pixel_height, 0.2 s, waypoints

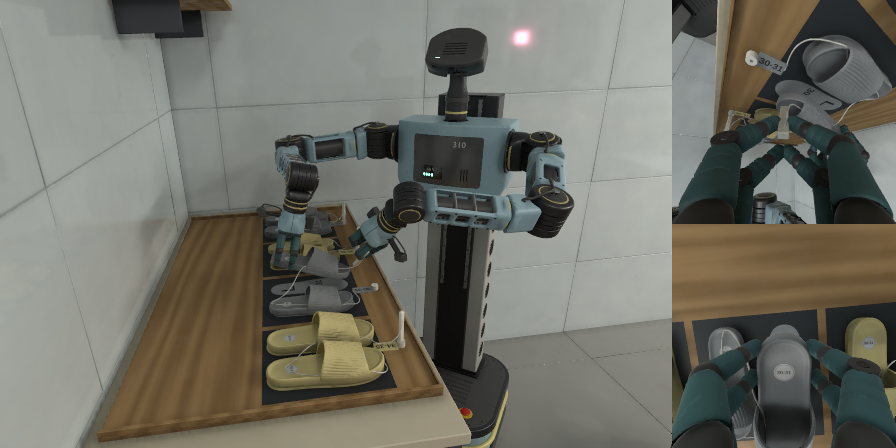R -148 497 1037, -25 97 -2, -7 0 100, 42, tips 19 -29 130, 19 29 131, -19 35 131, -19 -35 131. L 46 457 993, -43 71 55, -78 0 -62, 3, tips 19 9 130, 19 -10 130, -19 -5 131, -19 4 132. Base. Camera 599, -1 37 93, 100 3 0

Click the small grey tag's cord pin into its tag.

R284253112500499505485t500510498i500484496m500478495r500521495 L359248142500500500497t500478488i500534477m500535473r500465472 B500500500
